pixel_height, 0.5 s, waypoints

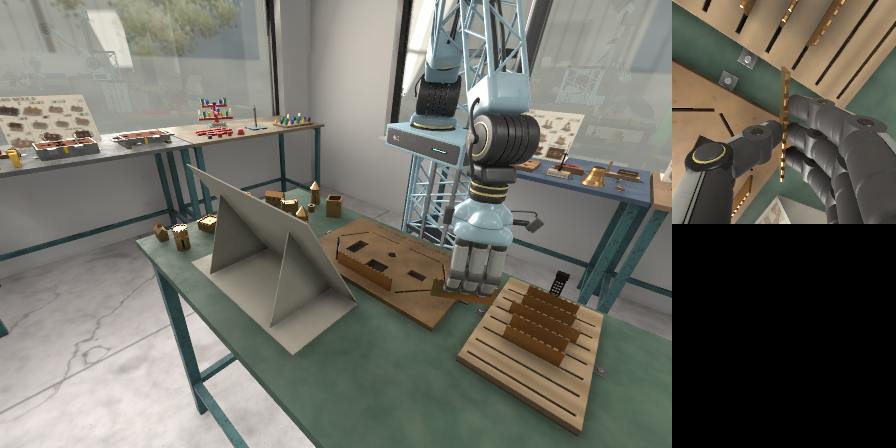R 270 378 481, -1 100 -8, -23 -8 -97, 0, tips 0 -12 176, 30 10 178, 0 10 178, -30 11 178. Base. Camera 483, 1 47 88, 100 -3 0

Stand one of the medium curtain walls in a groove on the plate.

R425266084499461500501t500514494i500492497m500493498r500494498 B500500500
